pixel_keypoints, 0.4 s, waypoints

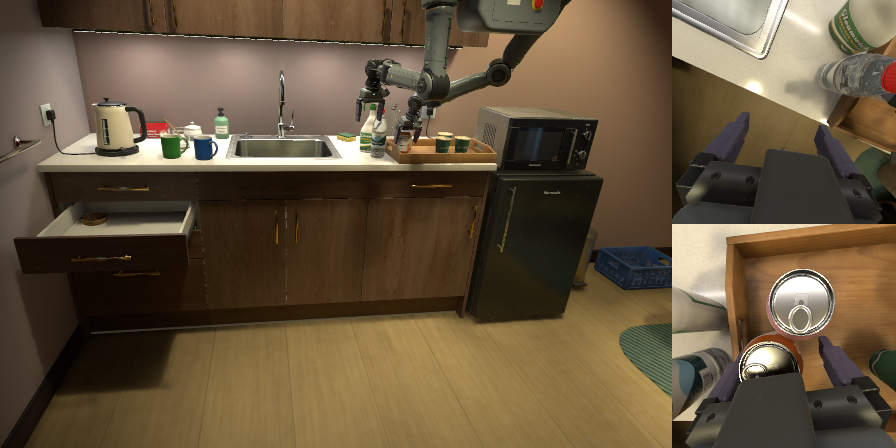R 340 -409 2125, -14 72 68, 95 -8 29, 94. L 143 -464 1903, -10 86 50, 91 -12 39, 94. Base. Camera 1431, 4 -92 -39

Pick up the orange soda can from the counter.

R572340501557372502575372499 L535299500 B500500500
